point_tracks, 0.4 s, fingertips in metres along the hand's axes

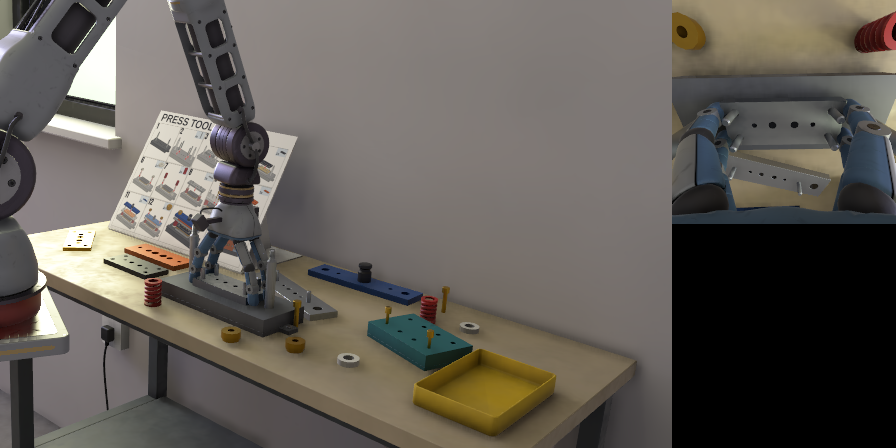R -184 106 1399, -9 97 23, -78 -21 58, 126, tips 18 -72 147, 18 71 147, -18 71 147, -18 -72 147. Camera 1308, 8 -97 -25
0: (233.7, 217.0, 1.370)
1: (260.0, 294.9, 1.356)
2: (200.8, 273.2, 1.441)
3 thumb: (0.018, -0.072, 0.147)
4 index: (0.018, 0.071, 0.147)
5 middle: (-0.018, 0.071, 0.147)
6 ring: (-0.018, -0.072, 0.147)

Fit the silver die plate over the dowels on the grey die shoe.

0: (233.6, 217.1, 1.371)
1: (260.0, 295.0, 1.356)
2: (200.7, 273.5, 1.441)
3 thumb: (0.018, -0.073, 0.147)
4 index: (0.018, 0.072, 0.147)
5 middle: (-0.018, 0.072, 0.147)
6 ring: (-0.018, -0.074, 0.147)
